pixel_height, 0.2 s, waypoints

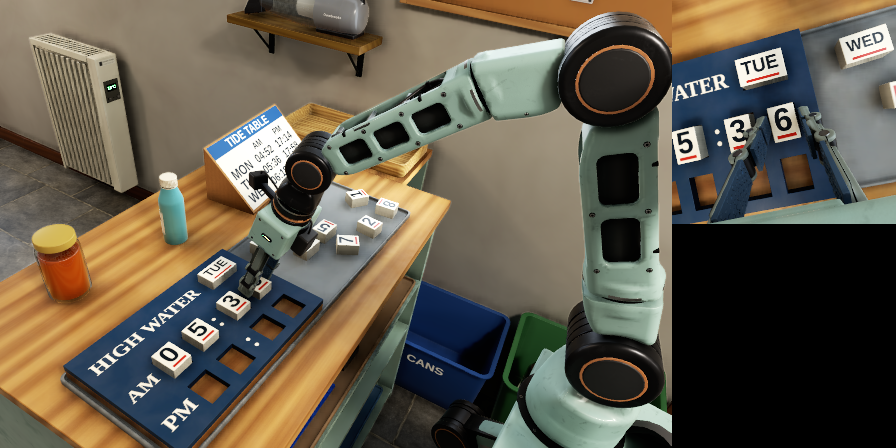R -85 576 622, -31 94 18, 50 0 87, 40. Base. Camera 638, 5 58 81, 100 -9 0

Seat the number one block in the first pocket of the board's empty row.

R259267079500498500500 B500500500
